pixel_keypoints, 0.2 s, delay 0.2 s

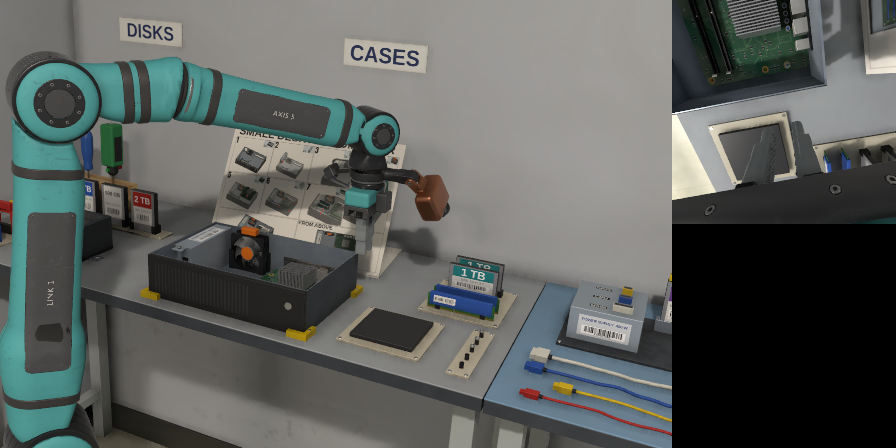R 54 42 1433, -5 94 33, 40 -28 87, 19. Base. Camera 1430, 5 -94 -32

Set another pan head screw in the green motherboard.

R590493441584592440588580443 B500500500
